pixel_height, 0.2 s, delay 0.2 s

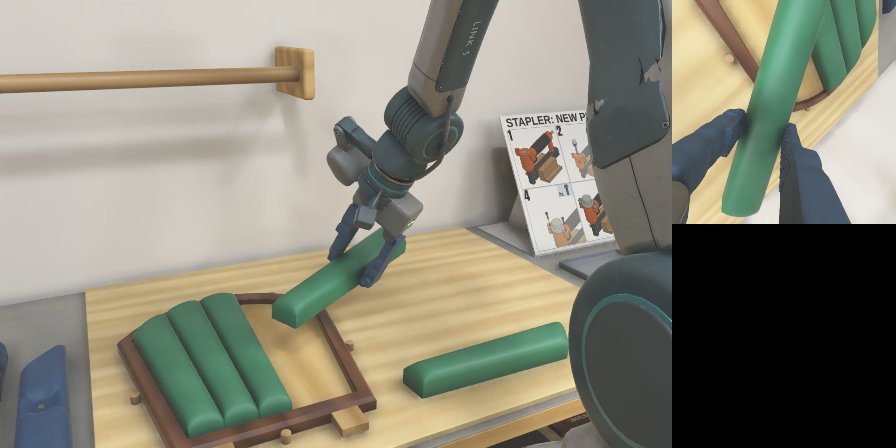R 8 324 777, -40 85 35, -72 -53 45, 48. Base. Camera 446, 0 34 94, 100 0 0

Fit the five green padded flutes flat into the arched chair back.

R300266123498446496491 B500500500
